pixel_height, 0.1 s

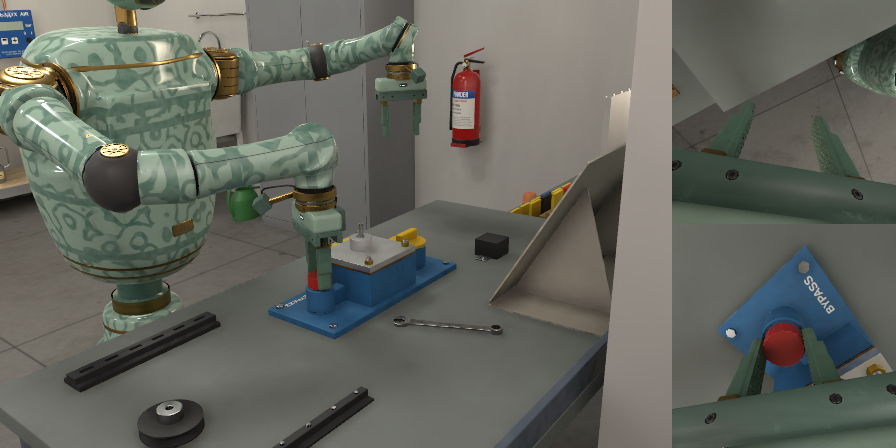R -45 420 1018, 0 100 0, -36 0 93, 38. L 140 279 1542, 0 100 0, -99 0 -15, 60. Base. Camera 491, -1 31 95, 100 4 0

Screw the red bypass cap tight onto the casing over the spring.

R318275072501500501511 L400130212 B500500500
